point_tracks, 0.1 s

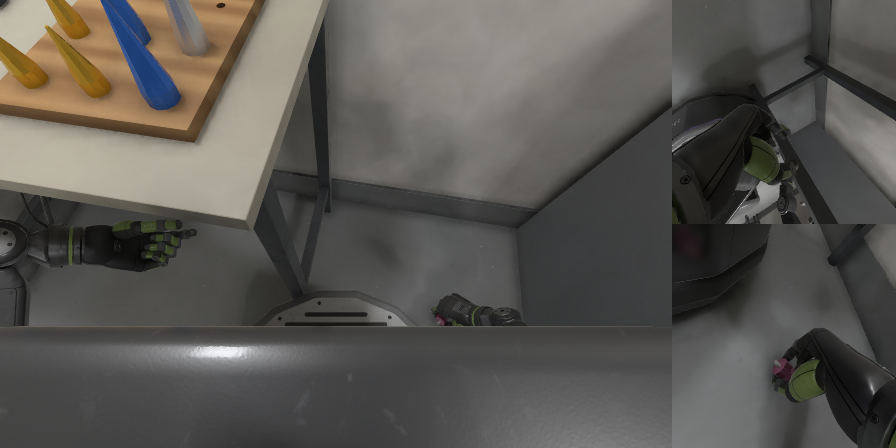R 320 287 904, 4 54 84, -71 -58 40, 9, tips 15 32 124, 15 69 125, 7 44 67, -9 40 59, -21 40 54. L -268 9 528, 98 -19 4, -2 -28 -96, 22, tips 15 -21 124, 15 -73 125, 6 -44 74, -10 -41 66, -21 -39 60. Base. Head 0 64. Camera 955, 0 -44 -90
0: (453.8, 307.1, 0.803)
1: (446.4, 322.7, 0.898)
2: (438.0, 315.8, 0.910)
3: (0.015, 0.032, 0.124)
4: (0.015, 0.069, 0.125)
5: (0.007, 0.044, 0.067)
6: (-0.009, 0.040, 0.059)
7: (-0.021, 0.040, 0.054)
10: (111.4, 242.0, 0.523)
11: (174.7, 225.1, 0.507)
12: (186.9, 231.5, 0.548)
13: (0.015, -0.021, 0.124)
14: (0.015, -0.073, 0.125)
15: (0.006, -0.044, 0.074)
16: (-0.010, -0.041, 0.066)
17: (-0.021, -0.039, 0.060)
base: (0.000, 0.000, 0.000)
head: (0.000, 1.117)

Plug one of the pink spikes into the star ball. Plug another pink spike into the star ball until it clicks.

0: (453.9, 307.7, 0.804)
1: (445.4, 322.3, 0.901)
2: (439.7, 317.6, 0.909)
3: (0.016, 0.042, 0.121)
4: (0.017, 0.055, 0.122)
5: (0.007, 0.044, 0.064)
6: (-0.010, 0.040, 0.058)
7: (-0.021, 0.040, 0.053)
10: (111.5, 241.9, 0.523)
11: (174.8, 225.0, 0.507)
12: (186.9, 231.5, 0.548)
14: (0.015, -0.072, 0.125)
